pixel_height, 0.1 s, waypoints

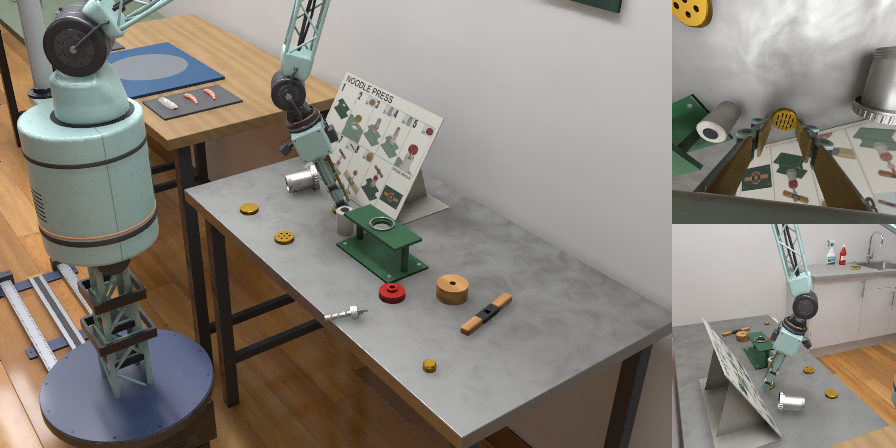R 8 999 1851, 38 92 3, -7 0 100, 49. Camera 1030, 0 50 87, 100 1 0

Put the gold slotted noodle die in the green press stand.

R341194050499500500480
